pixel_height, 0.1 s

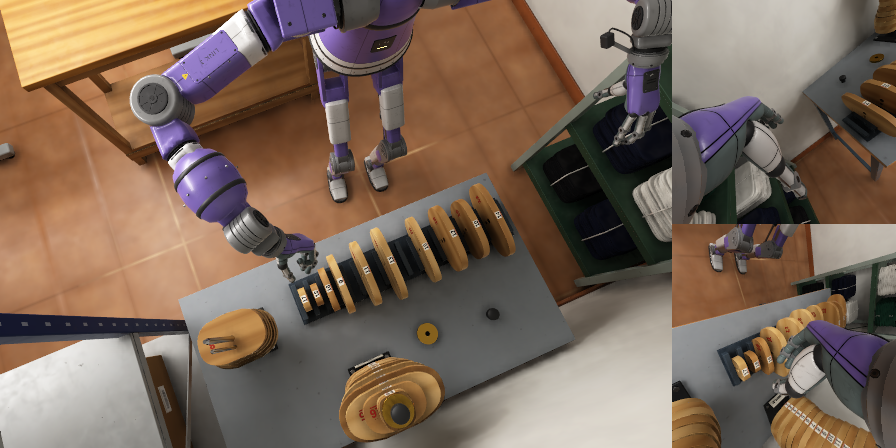R -89 983 122, 9 76 -64, 69 41 59, 26, tips 15 26 124, 23 67 126, 6 67 125, -10 40 66. L 609 864 452, 0 100 0, -28 0 96, 96, tips 15 12 123, 21 -106 124, 4 -106 125, -13 -107 122. Base. Camera 1187, 0 97 23, 100 0 0

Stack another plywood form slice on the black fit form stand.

R309272202516512494501t500500500i500500500m500500500r500500499 L608117323
